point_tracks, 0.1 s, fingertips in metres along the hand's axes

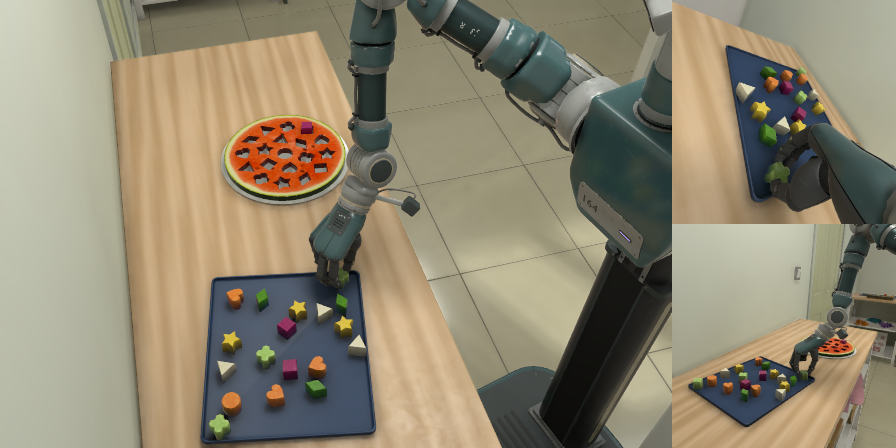R 8 93 1314, 0 68 74, -63 57 -52, 20, tips 15 30 124, 24 65 125, 6 65 125, -10 40 63, -21 39 56. Base. Camera 1067, 0 -67 -74
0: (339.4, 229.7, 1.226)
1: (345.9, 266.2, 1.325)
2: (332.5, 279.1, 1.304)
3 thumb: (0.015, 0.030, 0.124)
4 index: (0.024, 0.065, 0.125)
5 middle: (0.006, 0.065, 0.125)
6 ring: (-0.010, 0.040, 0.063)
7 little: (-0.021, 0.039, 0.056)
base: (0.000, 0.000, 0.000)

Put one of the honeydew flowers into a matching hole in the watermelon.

0: (339.3, 229.3, 1.225)
1: (343.3, 268.2, 1.320)
2: (335.0, 276.3, 1.307)
3 thumb: (0.016, 0.042, 0.121)
4 index: (0.023, 0.058, 0.124)
5 middle: (0.006, 0.060, 0.123)
6 ring: (-0.010, 0.040, 0.060)
7 little: (-0.021, 0.040, 0.055)
